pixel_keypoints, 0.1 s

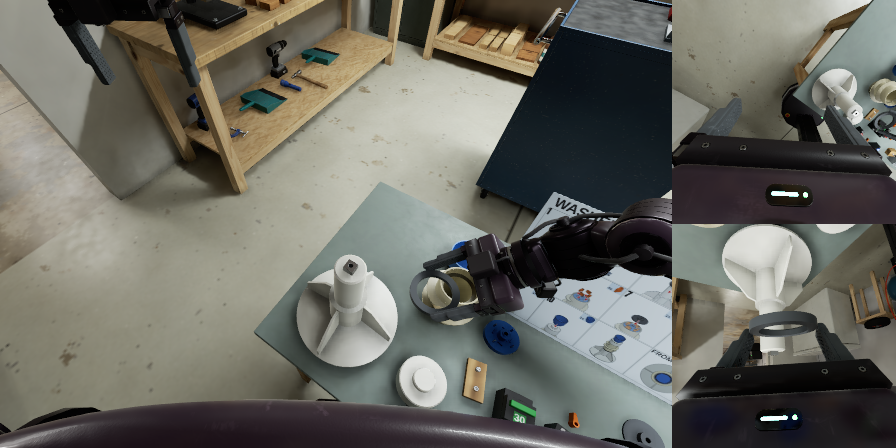R 170 113 530, -73 38 57, -4 81 -59, 82. L -253 -202 418, 0 58 81, 100 4 -3, 110. Base. Camera 1465, 0 -58 -81

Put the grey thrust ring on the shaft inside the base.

R638529479563536466573611474 L256123501360277501266274501 B500500500
